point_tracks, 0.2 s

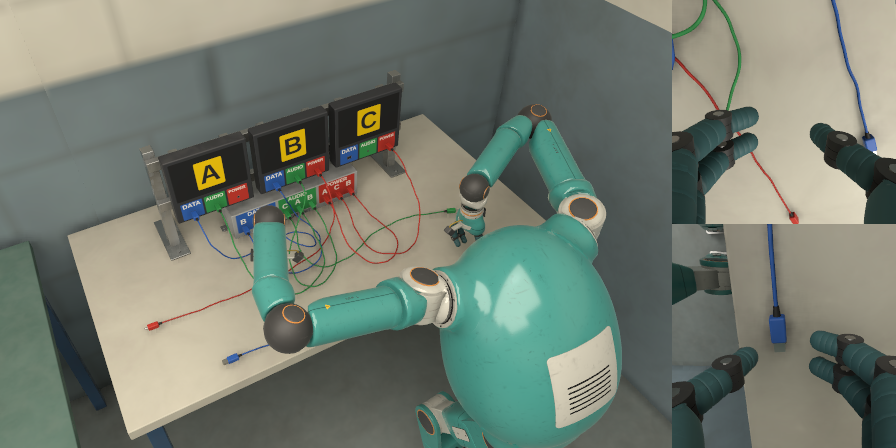R 369 64 1651, 10 66 75, -54 -59 59, 40, tips 0 -29 145, 12 28 146, -12 27 147. L -172 158 1486, -10 70 70, 1 71 -71, 40, tips 0 29 145, 12 -27 146, -12 -28 147. Base. Camera 2087, -2 -71 -70
0: (470.0, 217.3, 1.561)
1: (474.2, 252.5, 1.633)
2: (459.8, 239.4, 1.668)
3: (0.000, -0.029, 0.145)
4: (0.012, 0.028, 0.146)
5: (-0.012, 0.027, 0.147)
10: (267.4, 254.1, 1.402)
11: (265.8, 295.2, 1.465)
12: (267.5, 276.7, 1.507)
13: (0.000, 0.029, 0.145)
14: (0.012, -0.027, 0.146)
15: (-0.012, -0.028, 0.147)
base: (0.000, 0.000, 0.000)

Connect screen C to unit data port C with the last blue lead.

0: (469.8, 217.3, 1.561)
1: (474.1, 252.4, 1.633)
2: (459.8, 239.3, 1.668)
3: (0.000, -0.029, 0.146)
5: (-0.012, 0.028, 0.147)
10: (253.2, 273.0, 1.377)
11: (254.1, 314.5, 1.440)
12: (252.3, 295.4, 1.481)
13: (0.000, 0.028, 0.145)
